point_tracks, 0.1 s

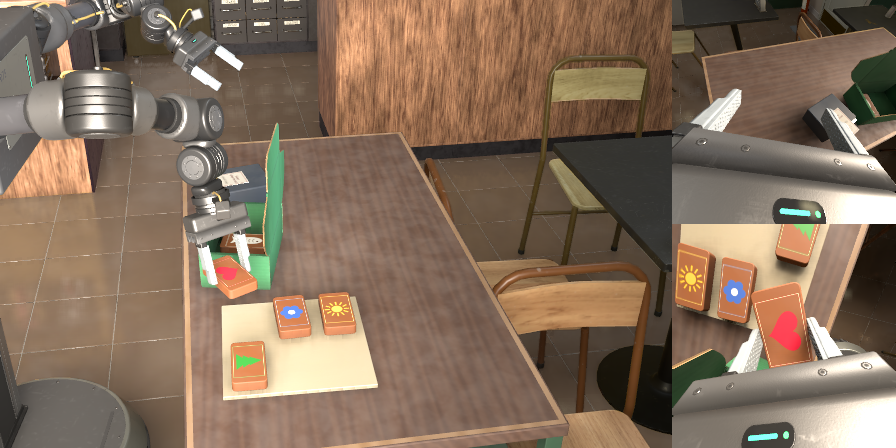R -199 88 1548, 20 95 24, -81 30 -51, 60. L -265 -364 2027, 82 58 4, -35 55 -76, 110. Base. Camera 1824, 0 -86 -50
0: (212.9, 208.7, 1.519)
1: (246.5, 263.6, 1.568)
2: (208.7, 277.6, 1.527)
10: (185.1, 44.4, 2.022)
11: (213.4, 84.5, 1.977)
12: (237.5, 62.6, 2.076)
base: (0.000, 0.000, 0.000)

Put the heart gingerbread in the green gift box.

0: (204.8, 198.4, 1.530)
1: (238.6, 251.0, 1.587)
2: (206.0, 266.8, 1.539)
10: (185.2, 44.5, 2.023)
11: (213.6, 84.6, 1.978)
12: (237.7, 62.6, 2.077)
